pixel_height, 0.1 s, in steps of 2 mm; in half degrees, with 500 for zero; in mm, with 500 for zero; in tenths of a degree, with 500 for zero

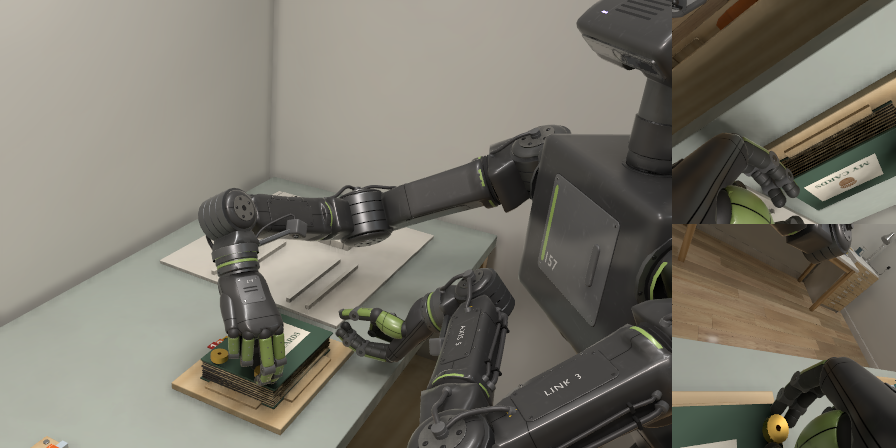R -66 613 813, 0 100 -5, 45 -5 -89, 21, tips 14 30 124, 24 67 125, 6 64 125, -9 40 62, -21 39 56. L 56 590 903, -91 0 42, -4 -99 -11, 14, tips 15 -32 124, 24 -61 125, 6 -61 125, -10 -40 66, -22 -40 59. Base. Camera 1528, 3 42 90, 100 -7 0

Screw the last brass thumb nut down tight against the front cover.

R260367458500458503499t501501500i500500500m500501500r500500504l500500503 L346323469500500500501t500500500i500500500m500500499r500500500l500500500 B500500500
